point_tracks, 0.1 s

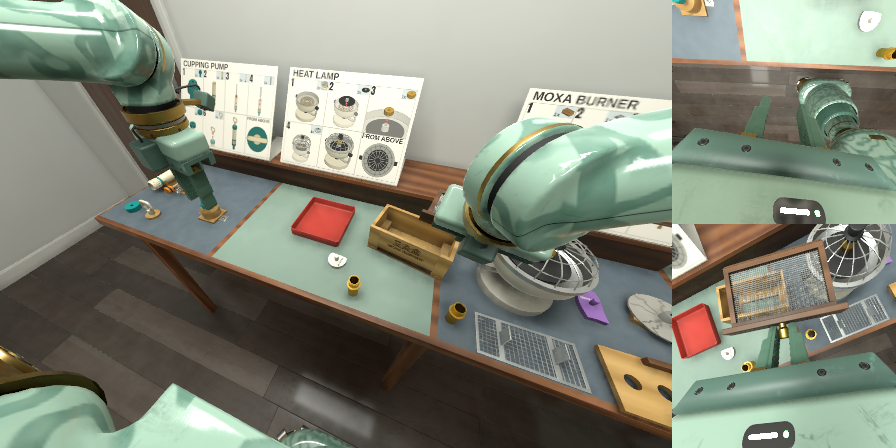R 207 21 348, 32 23 92, 84 39 -38, 14. L -241 -49 398, -1 71 71, 85 39 -37, 38. Base. Head 20 45. Camera 505, 0 -71 -70
0: (495.0, 217.0, 0.238)
1: (457.0, 232.3, 0.355)
2: (480.6, 241.5, 0.341)
10: (163.9, 127.5, 0.313)
11: (209.8, 201.3, 0.387)
12: (189.5, 190.3, 0.408)
base: (0.000, 0.000, 0.000)
head: (0.357, 0.780)

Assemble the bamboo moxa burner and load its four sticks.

0: (495.5, 217.1, 0.237)
1: (462.1, 234.2, 0.352)
2: (475.8, 239.5, 0.344)
10: (164.1, 127.4, 0.312)
11: (210.1, 201.3, 0.387)
12: (189.7, 190.2, 0.408)
base: (-0.005, 0.031, 0.000)
